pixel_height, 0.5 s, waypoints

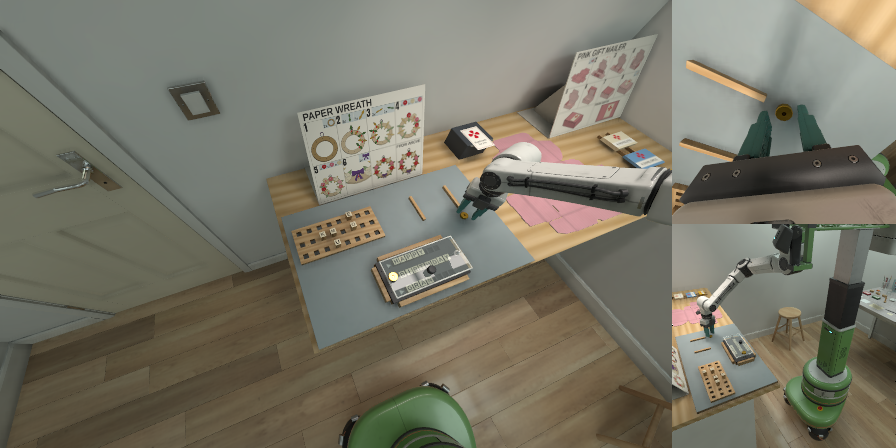R 432 622 392, 0 100 0, 84 0 -54, 38. Base. Head -20 61. Camera 671, 0 87 49, 100 0 0

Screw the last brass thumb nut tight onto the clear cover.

R464213030500489499500 B500500500 E501500
